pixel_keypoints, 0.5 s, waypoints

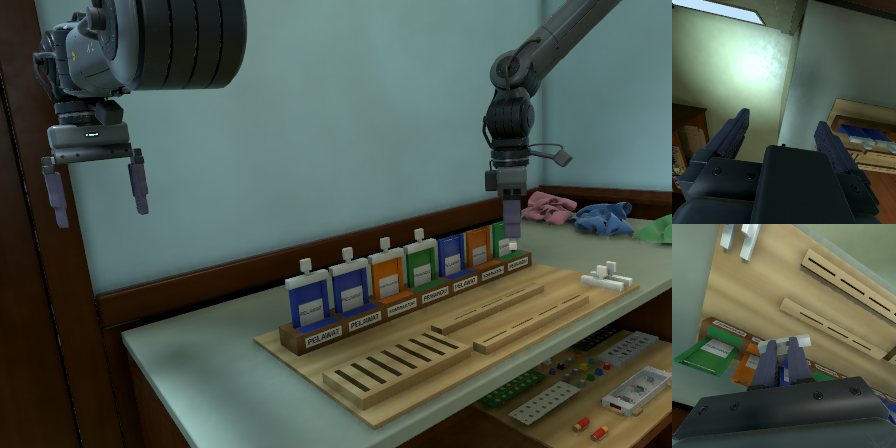R 333 12 913, 9 98 20, -30 22 -93, 16. L -331 -17 687, 9 98 20, 82 -19 54, 94. Base. Camera 349, -9 -98 -20

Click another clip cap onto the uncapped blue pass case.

R613390530619481518613484542 L252353500 B500500500
